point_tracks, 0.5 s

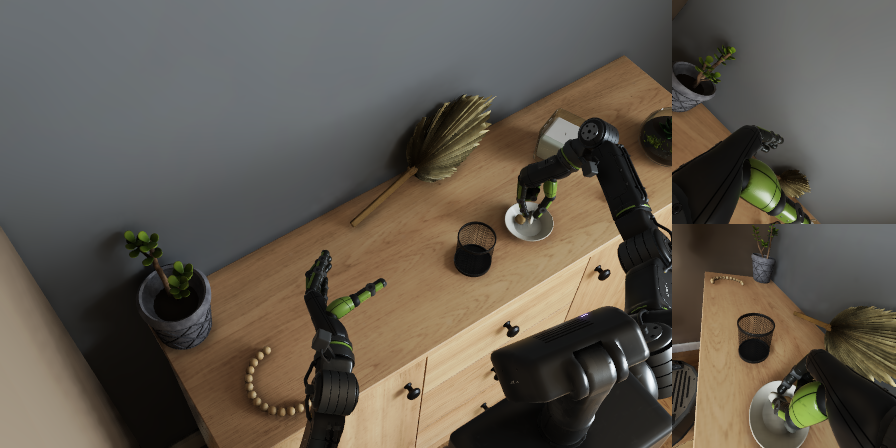R 428 -26 1832, -5 83 55, -98 -14 13, 0, tips 16 35 124, 16 56 125, 6 44 67, -10 42 60, -22 40 54. L 26 80 1418, 58 -69 42, 79 36 -50, 96, tips 15 12 123, 21 -106 124, 4 -106 125, -13 -107 122, -28 -104 102. Camera 2373, -3 -57 -82
0: (539.7, 163.6, 1.765)
1: (534.4, 211.9, 1.830)
2: (525.1, 210.6, 1.833)
3: (0.016, 0.035, 0.124)
4: (0.016, 0.056, 0.125)
5: (0.006, 0.044, 0.067)
6: (-0.010, 0.042, 0.060)
7: (-0.022, 0.040, 0.054)
10: (308.2, 322.4, 1.367)
11: (378.1, 283.4, 1.389)
12: (323.8, 257.2, 1.447)
13: (0.015, 0.012, 0.123)
14: (0.021, -0.106, 0.124)
15: (0.004, -0.106, 0.125)
16: (-0.013, -0.107, 0.122)
17: (-0.028, -0.104, 0.102)

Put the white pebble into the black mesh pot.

0: (533.0, 151.5, 1.705)
1: (526.7, 201.8, 1.770)
2: (517.3, 200.1, 1.774)
3: (0.016, 0.037, 0.123)
4: (0.016, 0.053, 0.124)
6: (-0.010, 0.042, 0.059)
7: (-0.021, 0.040, 0.054)
10: (308.3, 322.5, 1.367)
11: (378.2, 283.5, 1.389)
12: (323.9, 257.2, 1.447)
